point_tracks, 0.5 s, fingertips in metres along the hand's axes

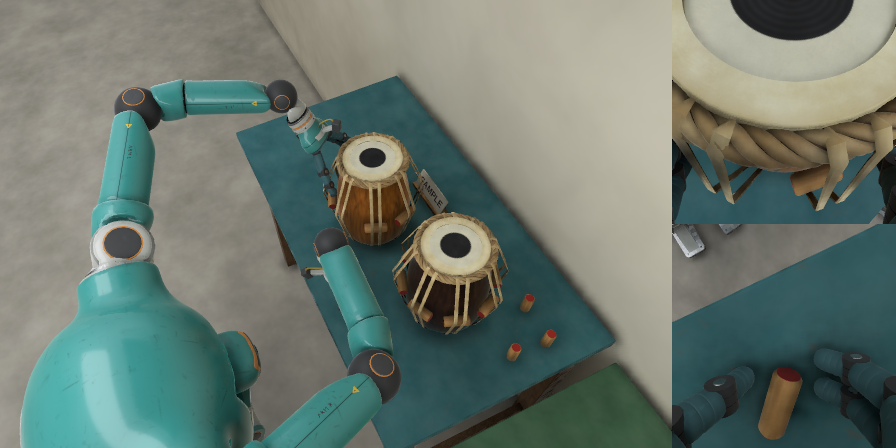R 18 171 1274, 12 55 83, -5 -83 56, 43, tips 0 -30 145, 12 30 147, -12 30 146. L 14 -138 1264, 58 61 55, -33 79 -52, 126, tips 0 75 146, 12 -74 147, -12 -74 147. Base. Camera 1919, -7 -58 -81
0: (336.6, 269.5, 1.174)
1: (343.0, 304.3, 1.256)
2: (341.4, 281.1, 1.291)
3 thumb: (0.000, -0.030, 0.145)
4 index: (0.012, 0.030, 0.147)
5 middle: (-0.012, 0.030, 0.146)
10: (311.3, 132.1, 1.198)
11: (330.9, 189.1, 1.226)
12: (350.1, 145.4, 1.302)
13 thumb: (0.000, 0.075, 0.146)
14 index: (0.012, -0.074, 0.147)
15 middle: (-0.012, -0.074, 0.147)
base: (0.000, 0.000, 0.000)

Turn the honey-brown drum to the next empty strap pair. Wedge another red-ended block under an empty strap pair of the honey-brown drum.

0: (336.7, 269.8, 1.175)
1: (342.9, 301.1, 1.263)
2: (341.7, 284.6, 1.287)
3 thumb: (0.000, -0.018, 0.144)
4 index: (0.012, 0.019, 0.146)
5 middle: (-0.012, 0.019, 0.146)
10: (311.3, 132.1, 1.198)
11: (330.9, 189.2, 1.226)
12: (350.1, 145.4, 1.302)
13 thumb: (0.000, 0.074, 0.146)
14 index: (0.012, -0.075, 0.146)
15 middle: (-0.012, -0.075, 0.146)
